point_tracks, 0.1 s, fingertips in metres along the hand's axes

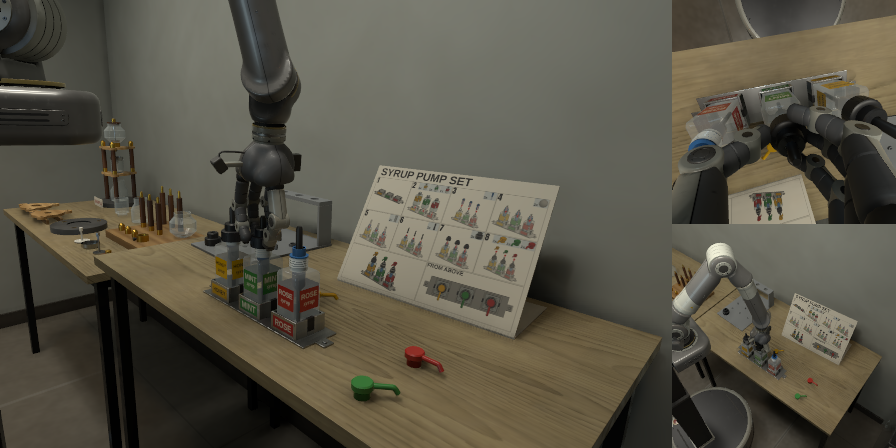R -136 19 849, -10 94 34, -53 -34 78, 38, tips 0 -26 175, 30 12 174, 0 35 179, -30 16 175. Base. Camera 381, 3 -97 -23
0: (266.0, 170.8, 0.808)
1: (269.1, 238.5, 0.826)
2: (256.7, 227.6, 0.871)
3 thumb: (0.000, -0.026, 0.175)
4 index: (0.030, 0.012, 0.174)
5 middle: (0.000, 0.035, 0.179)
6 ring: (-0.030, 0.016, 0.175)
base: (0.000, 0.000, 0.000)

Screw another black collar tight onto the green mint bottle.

0: (266.6, 171.7, 0.805)
1: (267.9, 238.1, 0.829)
2: (258.6, 229.8, 0.863)
3 thumb: (0.000, -0.003, 0.166)
4 index: (0.030, 0.011, 0.174)
5 middle: (0.000, 0.003, 0.168)
6 ring: (-0.030, 0.012, 0.174)
